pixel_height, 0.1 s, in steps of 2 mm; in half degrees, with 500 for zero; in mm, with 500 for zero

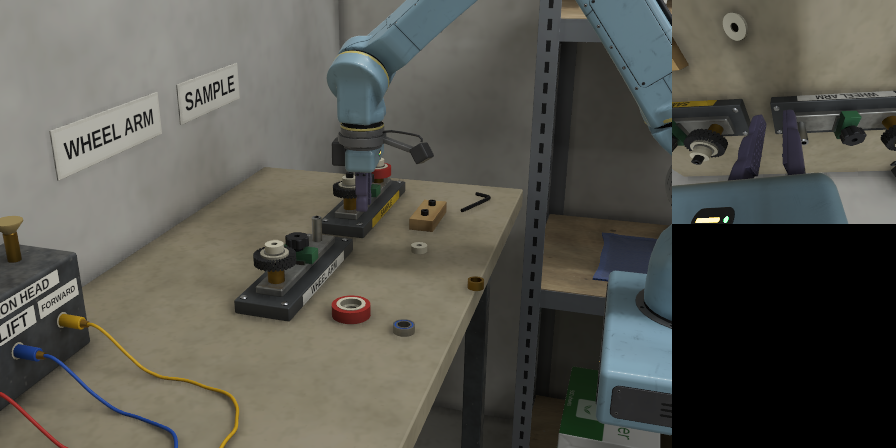R 29 395 1116, -1 100 0, -20 0 -98, 21. Camera 1337, -1 36 93, 100 3 0

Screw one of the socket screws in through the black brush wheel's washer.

R388199464501462500500
